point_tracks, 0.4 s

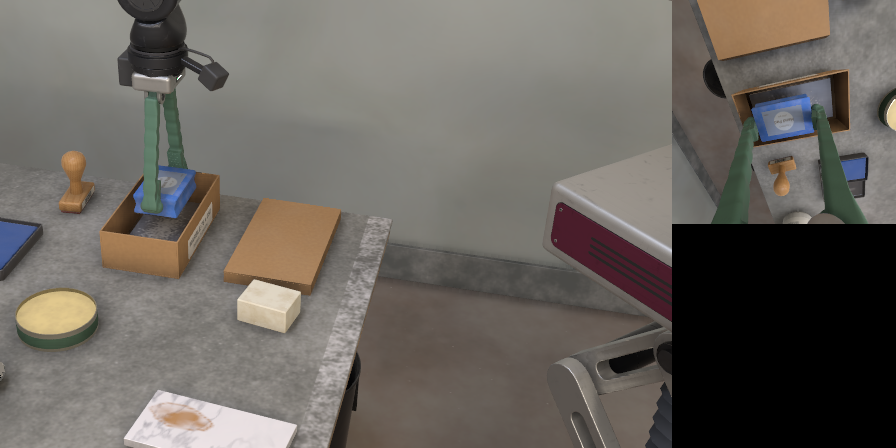R -215 -51 1252, -4 85 52, -19 51 -84, 81. Camera 689, 5 -85 -52
0: (159.2, 95.0, 1.189)
1: (177.0, 164.2, 1.295)
2: (150.0, 202.4, 1.210)

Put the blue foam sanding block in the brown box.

0: (160.8, 117.7, 1.204)
1: (177.5, 184.0, 1.310)
2: (151.4, 222.8, 1.226)
